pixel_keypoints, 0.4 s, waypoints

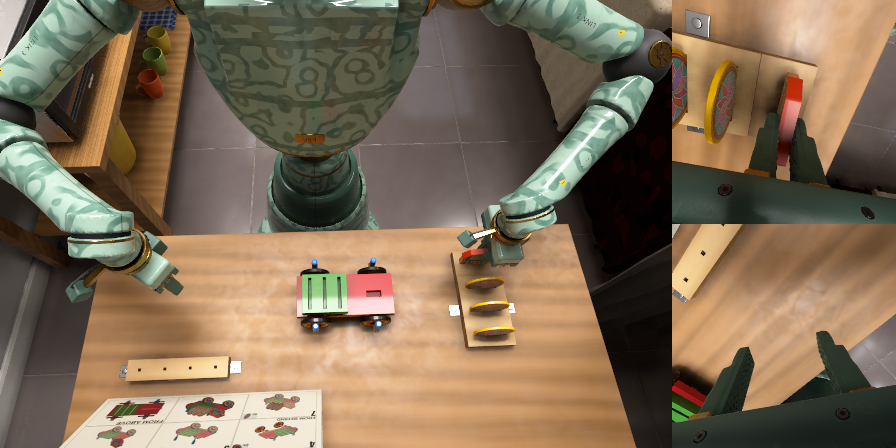R -316 99 737, -1 41 91, -85 -48 21, 60. L 317 61 868, -1 41 91, -4 -91 41, 11. Base. Camera 885, 1 -42 -91

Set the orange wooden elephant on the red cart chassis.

R296546500343596500309563500 L665502442642530447644544452 B500500500
